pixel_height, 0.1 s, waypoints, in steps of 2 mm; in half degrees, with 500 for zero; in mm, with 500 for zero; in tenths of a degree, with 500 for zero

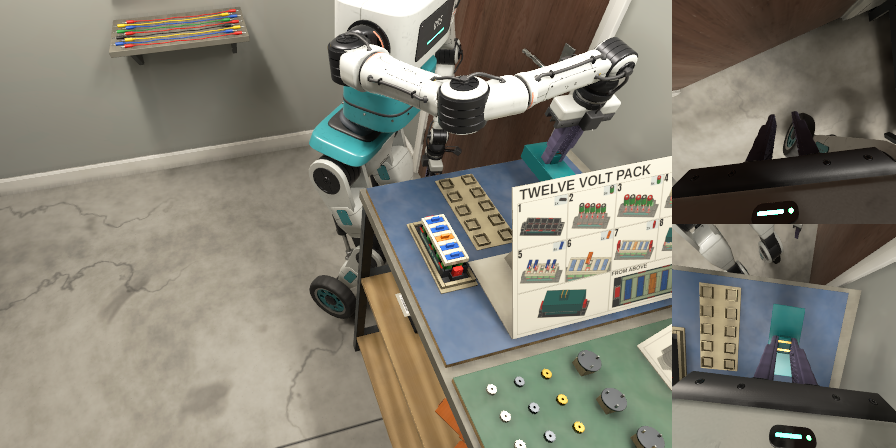R 505 673 820, -3 99 13, 97 -1 23, 21. L 389 1303 1386, 0 100 0, 4 0 -100, 30. Base. Camera 1672, 0 74 67, 100 0 0

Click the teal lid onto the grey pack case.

R527168500501500501479 L427186184501500500500 B500500500
